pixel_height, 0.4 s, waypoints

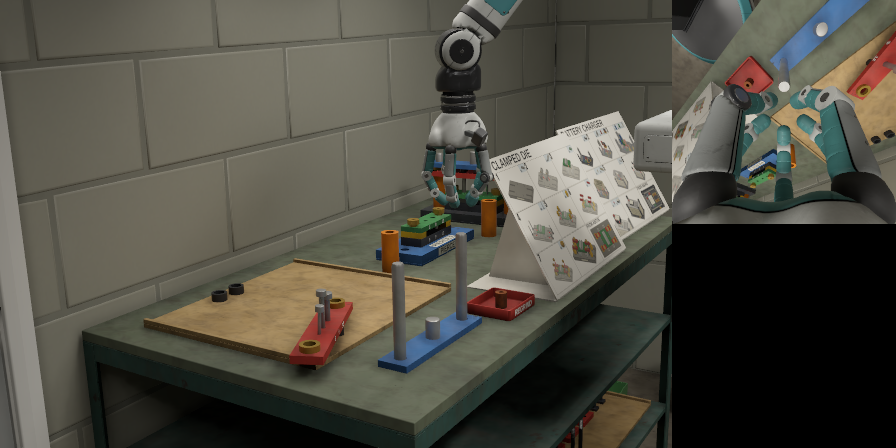R 202 310 1455, 0 100 0, -75 0 66, 34, tips 0 -25 147, 24 -8 146, 14 20 147, -15 20 147, -24 -8 147. Base. Camera 544, -1 23 97, 100 4 0

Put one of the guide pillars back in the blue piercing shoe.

R460217199499489500500t500501500i500500500m500500500r500499500l500500499 B500500500
